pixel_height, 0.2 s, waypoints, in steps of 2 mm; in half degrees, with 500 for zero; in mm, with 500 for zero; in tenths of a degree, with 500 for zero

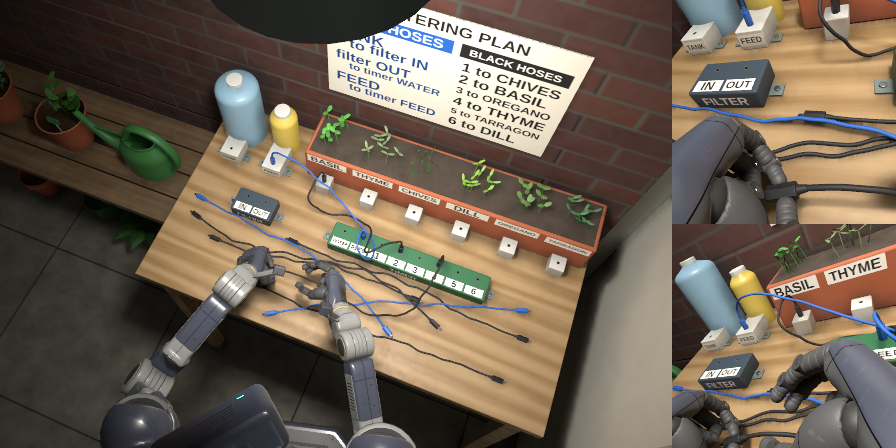R -99 1412 516, -78 48 39, 43 -4 90, 29, tips 15 25 124, 24 69 125, 6 69 125, -10 41 66, -22 39 60. L -186 1486 561, 32 95 0, 16 -5 -99, 2, tips 18 -34 106, 19 -57 107, 6 -45 63, -10 -42 56, -22 -42 51. Base. Camera 2372, -1 91 42, 100 2 0

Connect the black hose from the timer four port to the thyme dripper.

R301275479500501500501t500500500i500499500m500500500r500500500l501500500 L275271445501507486498t501494497i501505497m500500500r499500500l500500500
